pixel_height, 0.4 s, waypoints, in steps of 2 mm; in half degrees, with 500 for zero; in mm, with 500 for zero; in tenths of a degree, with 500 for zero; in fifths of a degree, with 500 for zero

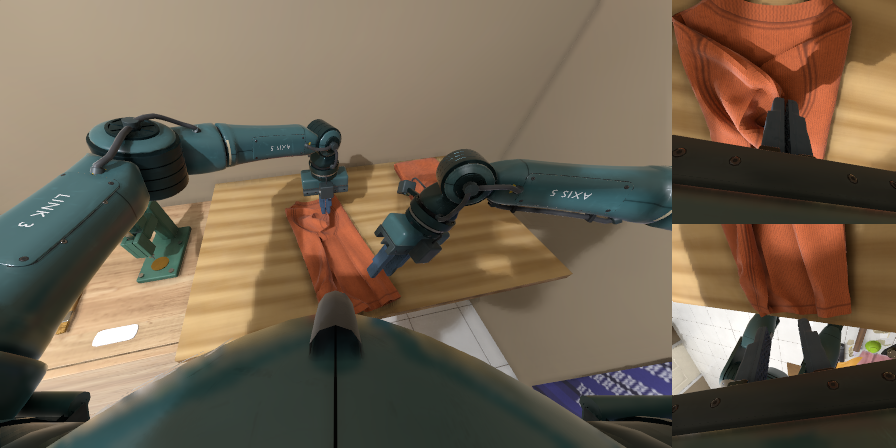R 86 371 213, -40 90 -15, 84 43 32, 31. L -29 443 446, -1 100 0, 98 1 17, 2. Base. Head 0 49. Camera 1278, 0 75 66, 100 0 0

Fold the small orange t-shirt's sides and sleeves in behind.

R381269453 L325205420500487500498 B500499500 E498501
